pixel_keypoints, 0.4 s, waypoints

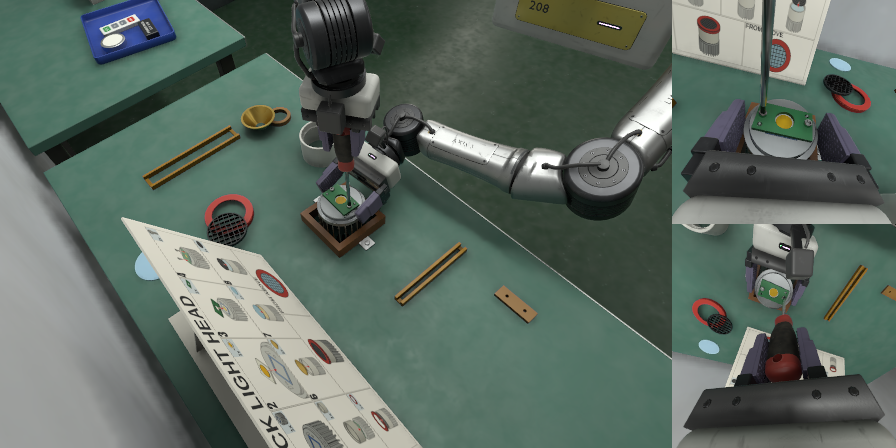R 11 -123 666, 8 56 82, 95 21 -23, 32. L 13 -45 820, -67 73 -14, -70 -56 45, 87. Base. Camera 1537, -7 -57 -82

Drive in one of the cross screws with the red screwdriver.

R502272507505369504509382506 L550390500488440497526483503 B500500500
